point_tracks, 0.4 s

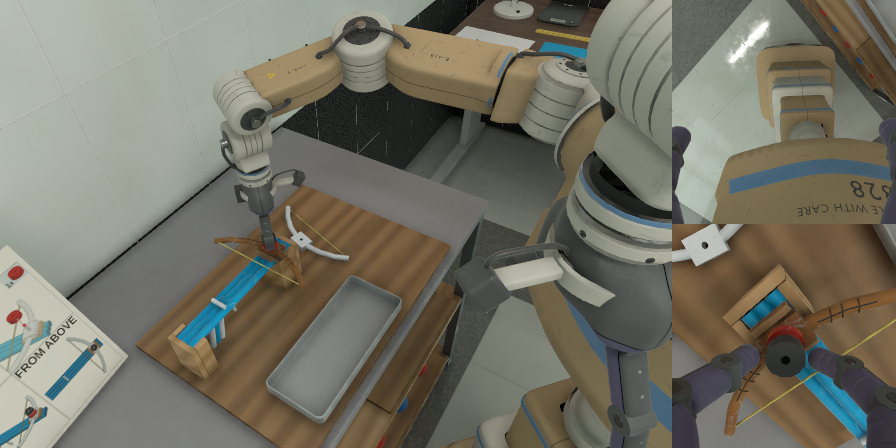R -134 22 961, 5 71 71, 25 68 -69, 33, tips 0 -25 146, 0 25 146. L 156 104 353, 5 70 71, -27 -67 69, 126, tips 0 75 146, 0 -74 147. Base. Camera 848, -5 -70 -71
0: (257.0, 188.1, 0.877)
1: (265.0, 225.1, 0.980)
2: (269.0, 243.8, 0.943)
3: (0.000, -0.025, 0.146)
4: (0.000, 0.025, 0.146)
10: (607.2, 258.0, 0.268)
11: (500.1, 288.9, 0.404)
12: (618.1, 469.8, 0.303)
13: (0.000, 0.075, 0.146)
14: (0.000, -0.074, 0.147)
base: (0.000, 0.000, 0.000)

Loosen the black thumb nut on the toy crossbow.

0: (257.2, 188.6, 0.877)
1: (276.2, 226.6, 0.976)
2: (257.9, 242.8, 0.947)
10: (607.3, 258.6, 0.268)
11: (499.9, 289.2, 0.403)
12: (617.9, 470.3, 0.303)
base: (0.000, 0.000, 0.001)
